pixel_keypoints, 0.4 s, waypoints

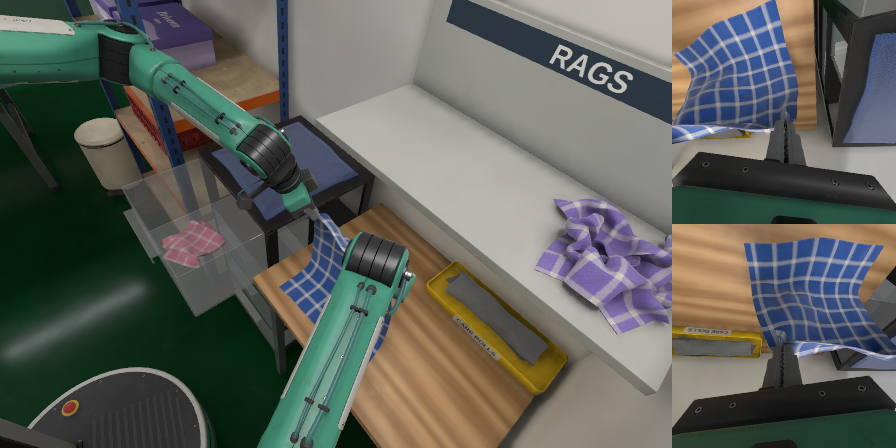R 86 109 668, 16 27 95, -86 -43 26, 2. L -50 -25 769, 36 49 80, -31 -74 59, 2. Base. Camera 1575, 9 -65 -76

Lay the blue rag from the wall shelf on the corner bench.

R558579632566590611553580612 L473456609493487596497500593 B500500500
